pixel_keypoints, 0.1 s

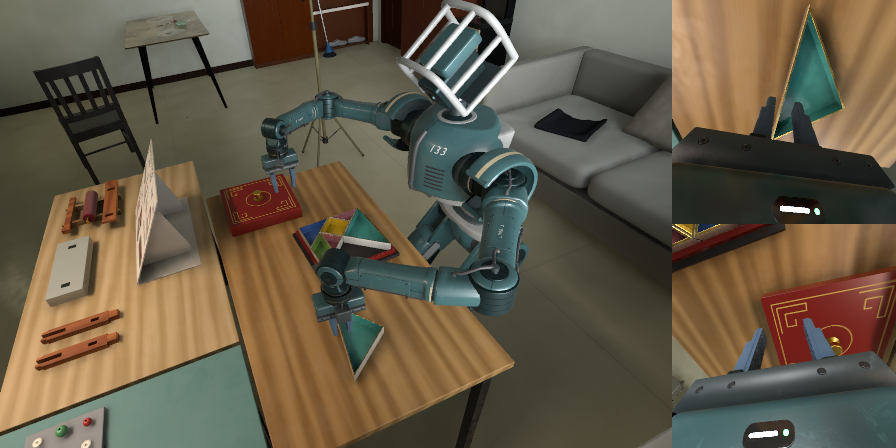R -174 -130 1343, 8 78 62, -92 30 -26, 52. L 14 247 941, 8 76 64, 96 -23 15, 24. Base. Camera 858, -8 -77 -63

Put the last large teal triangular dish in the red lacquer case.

R428392517444434515424442516 B500500500
